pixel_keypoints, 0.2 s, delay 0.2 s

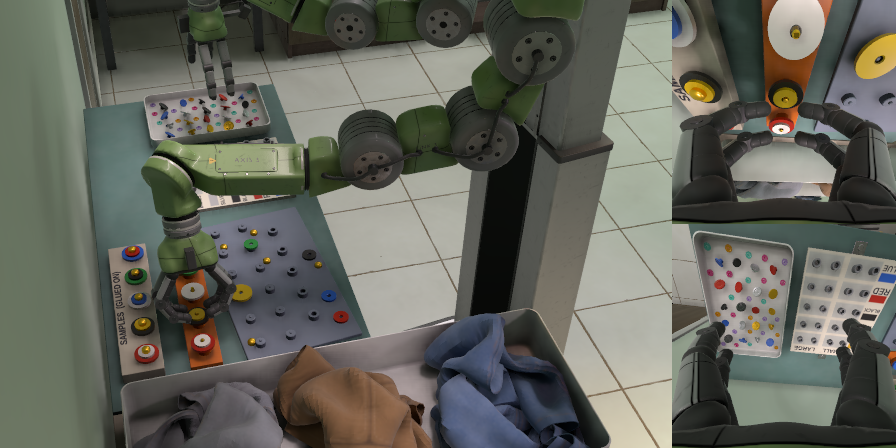R -252 -303 1918, 0 76 65, 38 60 -70, 126, tips 18 -74 147, 18 74 147, -18 74 147, -18 -74 147. L -225 152 1562, 11 93 35, 95 -20 24, 26, tips 18 21 130, 18 -21 131, -18 -20 130, -18 20 130. Base. Camera 1174, 0 -76 -65

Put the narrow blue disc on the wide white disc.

R369194500r500500500 L371520495397613499367624497t500501500i500499500m500498500r500502500 B500500500
